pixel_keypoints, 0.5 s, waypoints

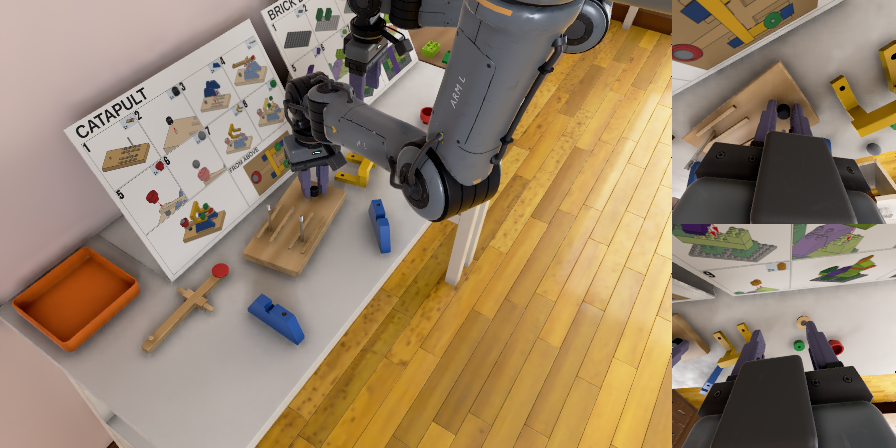R 61 -284 1180, -1 68 74, 50 -64 59, 60. L -43 -71 1080, 0 68 74, 94 -25 24, 23. Base. Camera 782, 1 -68 -73

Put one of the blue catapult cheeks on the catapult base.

R530221500 L474359480488429482463439480 B500500500
